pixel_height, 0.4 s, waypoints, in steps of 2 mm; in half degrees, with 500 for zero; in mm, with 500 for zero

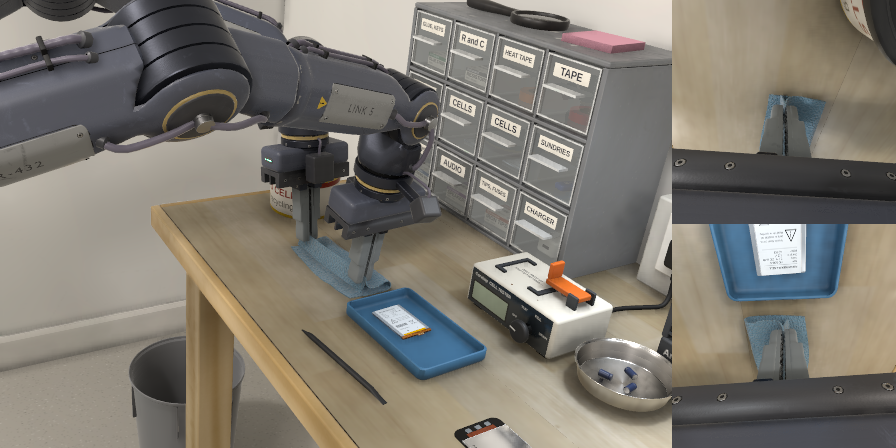R 69 445 825, -8 99 13, -82 0 -57, 2. L -2 445 926, 9 99 -12, 82 0 57, 2. Camera 1234, 4 42 91, 100 -9 0

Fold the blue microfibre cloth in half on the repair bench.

R362278388500500500502 L308238388500500500498
